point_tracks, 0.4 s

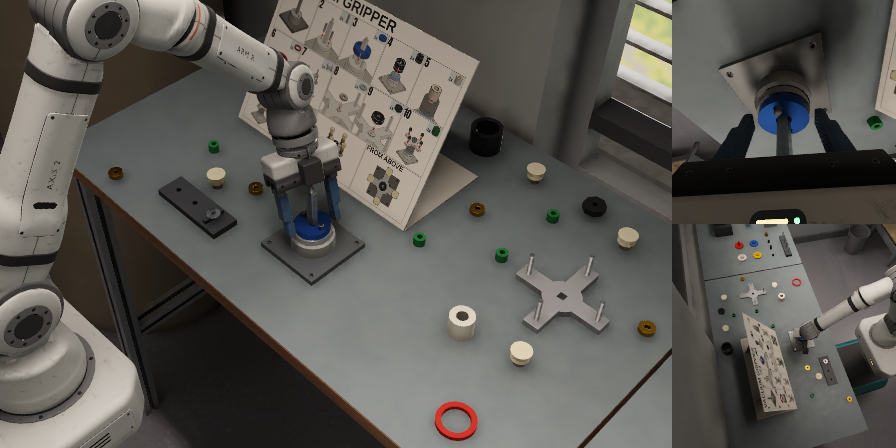R -37 -7 1424, 17 87 46, 87 -35 35, 70. Base. Camera 1068, 0 -70 -71
0: (297.1, 148.9, 1.369)
1: (286.0, 228.6, 1.408)
2: (336.1, 208.6, 1.440)
base: (0.000, 0.000, 0.000)

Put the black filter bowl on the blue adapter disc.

0: (295.7, 112.6, 1.320)
1: (284.2, 196.2, 1.359)
2: (336.1, 176.2, 1.391)
